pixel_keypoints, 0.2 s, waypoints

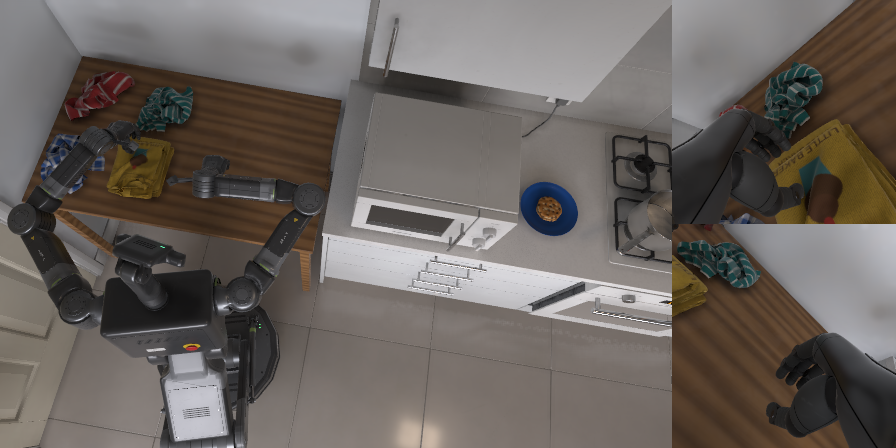R -405 -161 1619, -5 29 96, -1 -96 29, 30, tips 15 24 124, 21 69 125, 4 69 125, -12 69 122, -27 72 109. L -702 -279 1687, -5 33 94, -16 93 -34, 41, tips 15 -19 124, 21 -75 126, 4 -75 126, -12 -76 122, -28 -77 110. Base. Camera 2441, 5 -34 -94

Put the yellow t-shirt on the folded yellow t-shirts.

R372403503379437502380413504t500500500i500500500m500500500r499499500l500499500 L287350503297387504301369502t500500500i500500500m500500500r500500500l500500500 B529492500
